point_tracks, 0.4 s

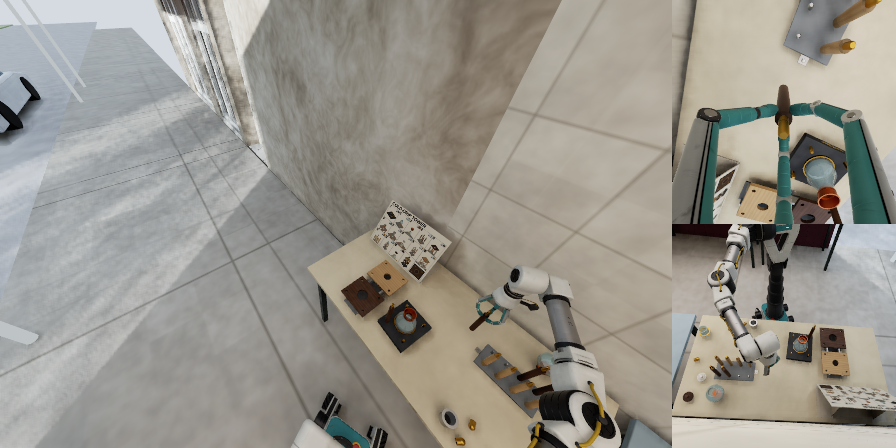R 625 383 936, 1 71 71, -87 35 -34, 16, tips 0 -15 198, 12 7 199, -13 7 199. Base. Camera 1150, -1 -70 -71
0: (499.4, 301.6, 0.851)
1: (487.5, 312.6, 0.942)
2: (481.9, 316.9, 0.929)
3: (0.000, -0.015, 0.198)
4: (0.012, 0.007, 0.199)
5: (-0.013, 0.007, 0.199)
base: (0.000, 0.000, 0.000)

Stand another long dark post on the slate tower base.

0: (467.5, 285.6, 0.893)
1: (457.8, 298.3, 0.982)
2: (454.5, 300.6, 0.974)
3: (0.000, -0.003, 0.195)
4: (-0.004, -0.002, 0.193)
5: (0.003, -0.003, 0.193)
